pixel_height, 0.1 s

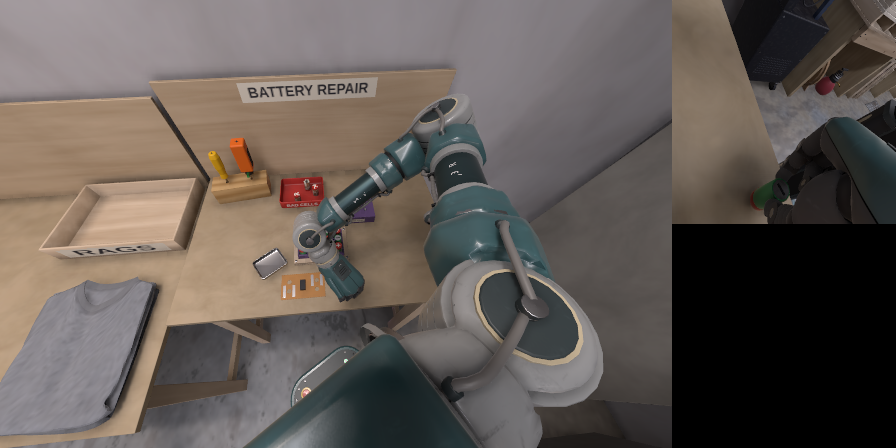R 32 601 196, 0 100 0, 76 0 -65, 6, tips 15 32 124, 16 64 125, 7 43 71, -10 40 63, -21 39 57. Base. Head -35 56. Camera 650, 0 83 56, 100 0 0

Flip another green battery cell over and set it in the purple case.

R344275082500500500494t501513496i501488496m500500498r500500498l501501498 B500500500 E501500
